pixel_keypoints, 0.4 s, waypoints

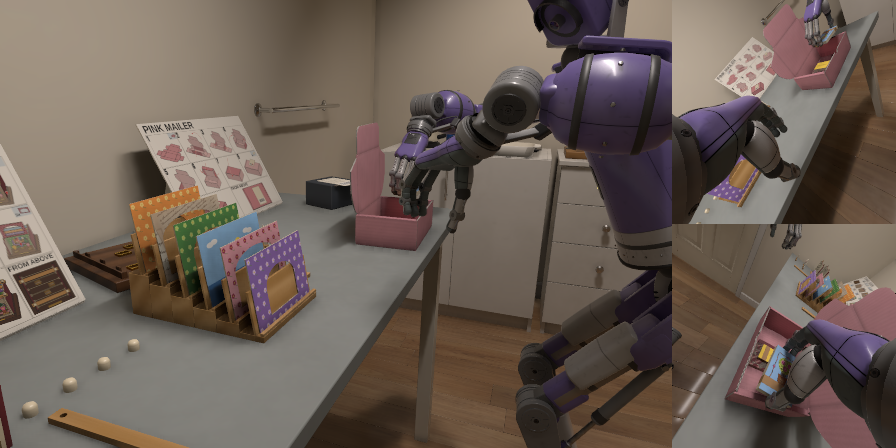R 190 -91 1222, -5 95 29, -50 23 -84, 75, tips 15 2 125, 21 92 125, 4 93 125, -13 93 122. L 159 -13 771, -14 94 31, 53 34 -78, 58, tips 15 -11 125, 21 -83 125, 4 -83 125, -12 -84 122. Base. Camera 1146, 0 -96 -27

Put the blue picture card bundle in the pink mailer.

R570379455569450454563459456t500515500i500491500m500495500r500497500 L614375500614497502583476498t500500500i500501500m500500500r500499500 B500500500
